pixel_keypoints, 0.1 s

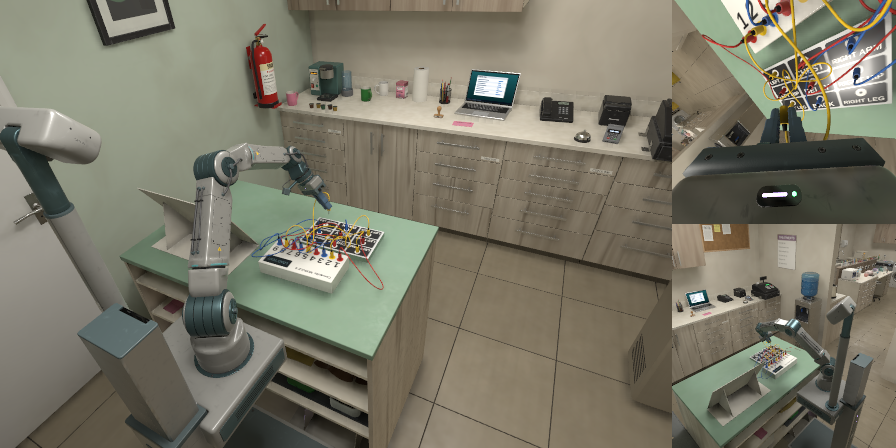R -34 -68 1462, 58 73 36, -51 -2 86, 12. Base. Camera 996, -6 -81 -58

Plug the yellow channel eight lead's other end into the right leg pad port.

R465427531487461539486459532 B500500500
